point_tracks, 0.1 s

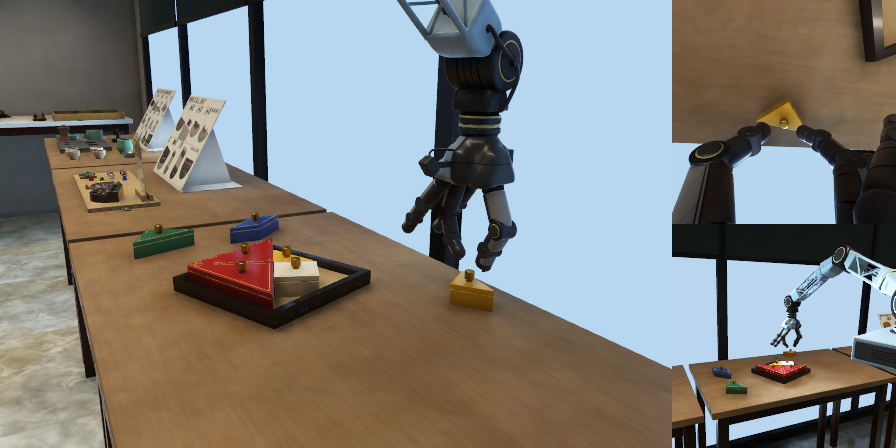R 206 40 864, 0 97 26, -46 -23 86, 34, tips 0 -30 175, 30 124 157, 0 27 178, -30 119 162. Camera 346, 0 -97 -26
0: (475.2, 171.6, 0.833)
1: (481.9, 254.3, 0.841)
2: (458.6, 244.8, 0.887)
3: (0.000, -0.030, 0.175)
4: (0.030, 0.124, 0.157)
5: (0.000, 0.027, 0.178)
6: (-0.030, 0.119, 0.162)

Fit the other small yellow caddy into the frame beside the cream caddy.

0: (474.6, 175.0, 0.835)
1: (480.1, 256.9, 0.846)
2: (459.3, 248.3, 0.887)
3: (0.000, -0.026, 0.175)
4: (0.030, 0.124, 0.158)
5: (0.000, 0.023, 0.178)
6: (-0.030, 0.125, 0.156)
